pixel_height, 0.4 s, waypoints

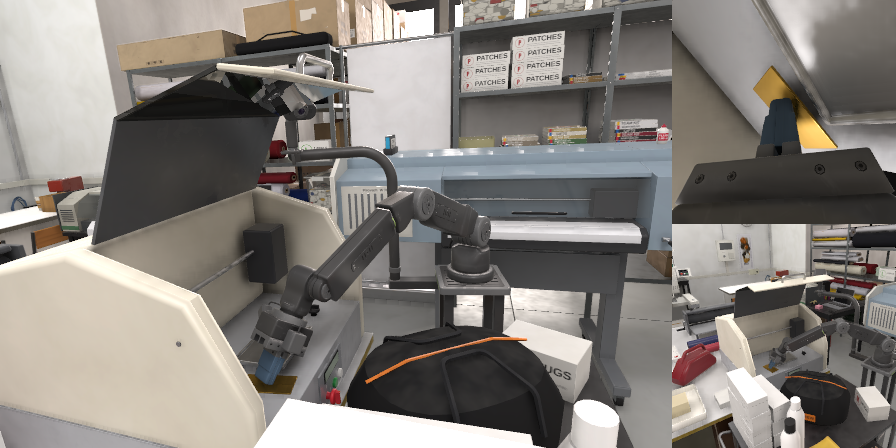R -158 444 648, -43 81 -39, 60 58 55, 0. Camera 461, -2 25 97, 100 6 0

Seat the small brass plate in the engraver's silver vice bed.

R264378011501472500500
